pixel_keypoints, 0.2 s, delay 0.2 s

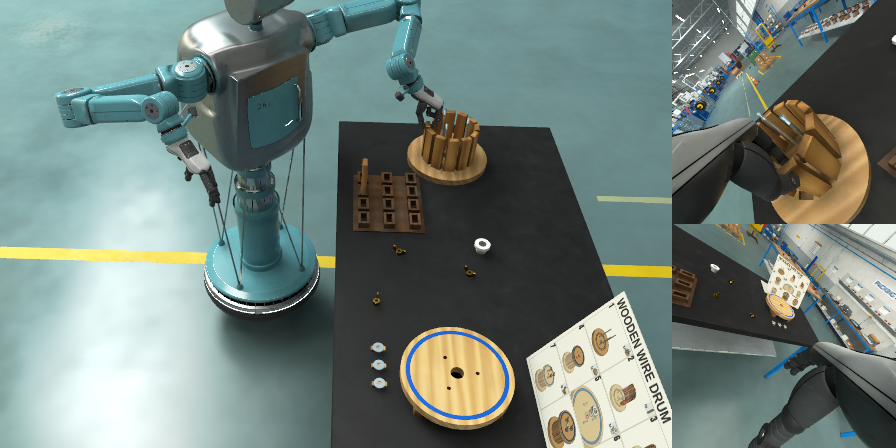R -337 -89 1600, -2 72 69, 69 51 -51, 96, tips 15 -12 123, 21 106 124, 4 106 125. L 293 -314 2028, -2 72 69, -100 -5 2, 3, tips 15 -33 124, 16 -59 126, 7 -45 63. Base. Camera 2157, 2 -72 -69

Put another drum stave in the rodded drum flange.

R359389500 L595303500585351500595352500t500507500i499493500m500501502 B500500500
